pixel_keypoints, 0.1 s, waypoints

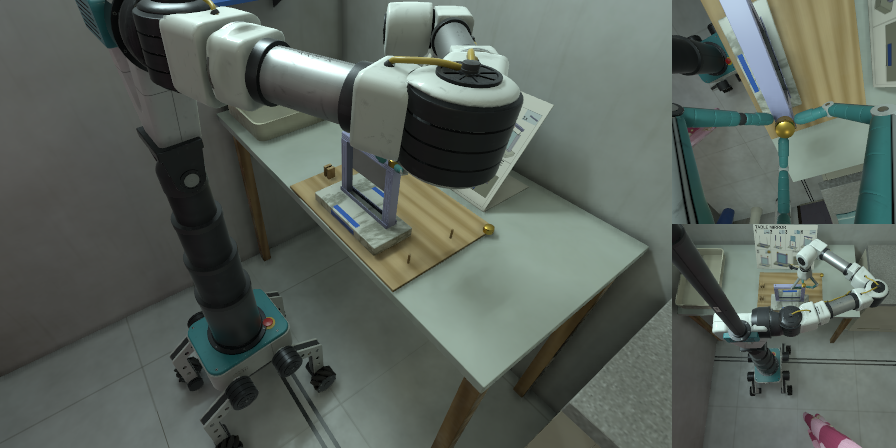R 125 -114 835, 3 73 69, 96 18 -23, 31, tips 0 -22 167, 19 11 168, -19 11 168. Base. Camera 1530, -2 -73 -69

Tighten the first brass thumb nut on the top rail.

R560347499546424486564418514t500500501i500500500m499500500 B500500500
